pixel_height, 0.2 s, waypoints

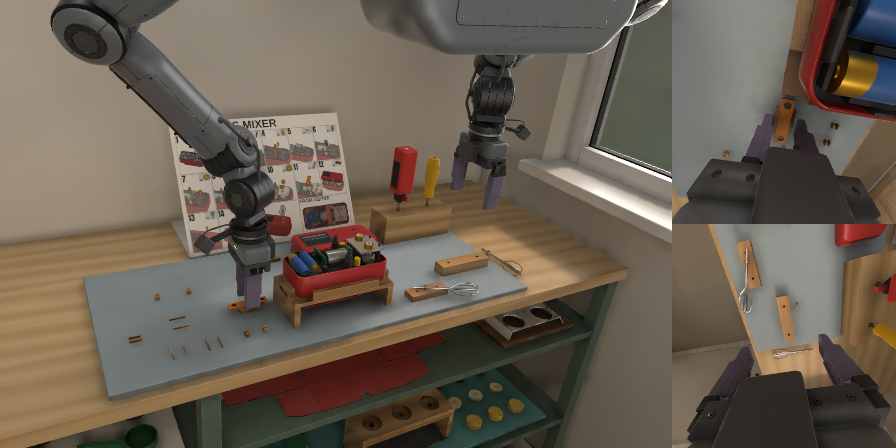R 321 441 1088, 0 100 0, -46 0 89, 94. L -120 600 895, 0 100 0, 46 0 -89, 33. Base. Camera 642, 3 44 90, 100 -7 0

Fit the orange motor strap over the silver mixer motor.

R472192201500500500500 L247297037500500500500 B500500500
